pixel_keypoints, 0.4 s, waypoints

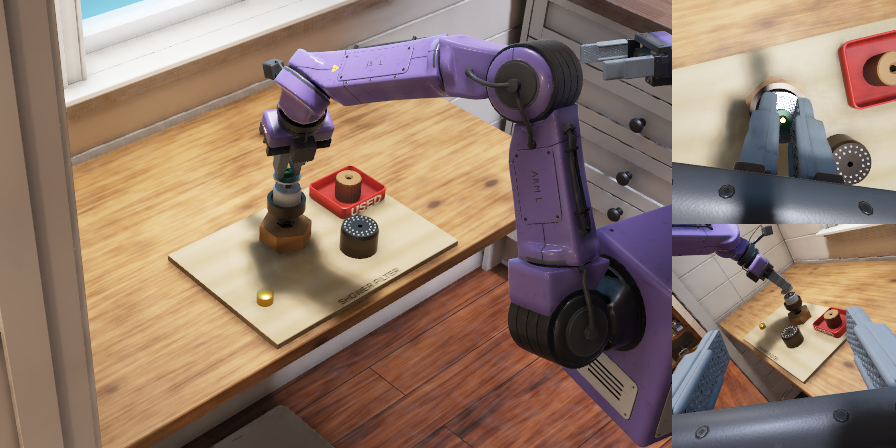R 402 -248 1708, -99 13 -8, -12 -37 92, 94. L -74 -88 1691, -18 49 85, 94 -16 30, 14. Base. Camera 1095, 5 -80 -60

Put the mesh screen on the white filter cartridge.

R836243500 L463360507459424506442428507 B500500500
